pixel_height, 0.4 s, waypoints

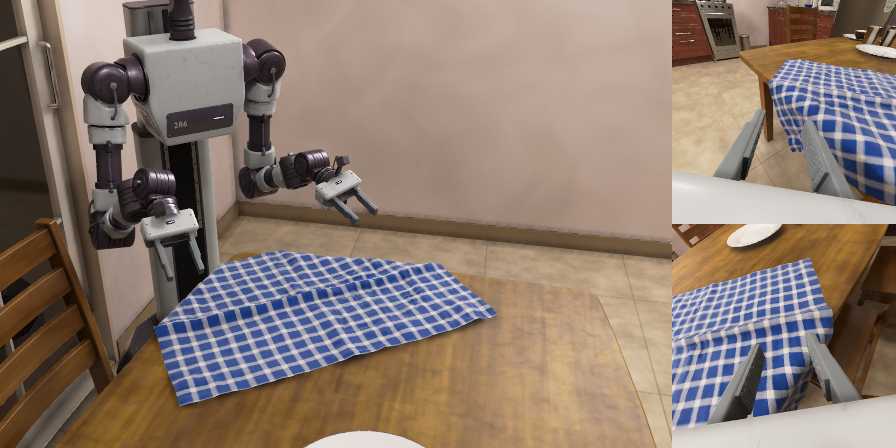R -308 741 1262, 39 57 -73, -88 1 -47, 54. L 73 749 1551, 60 31 -74, -80 18 -57, 47. Camera 813, 0 44 90, 100 0 0

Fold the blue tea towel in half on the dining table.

R189278070502500500501 L365216071505500505500
